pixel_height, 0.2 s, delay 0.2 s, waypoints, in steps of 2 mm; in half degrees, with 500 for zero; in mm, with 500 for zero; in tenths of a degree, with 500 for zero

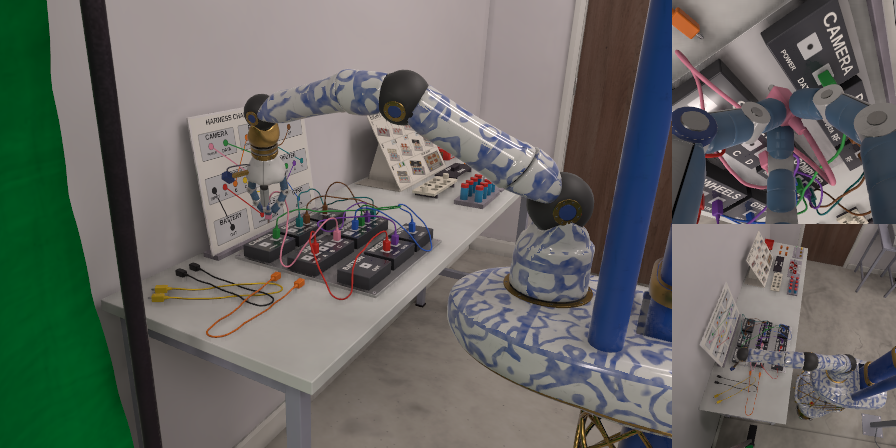R -158 418 1245, -1 95 31, 3 -31 95, 6, tips 0 -7 144, 13 5 146, -11 4 146. Base. Camera 1375, 0 34 94, 100 0 0

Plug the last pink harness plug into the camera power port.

R263226444526499500494t500508495i476493486m524493485 B500500500
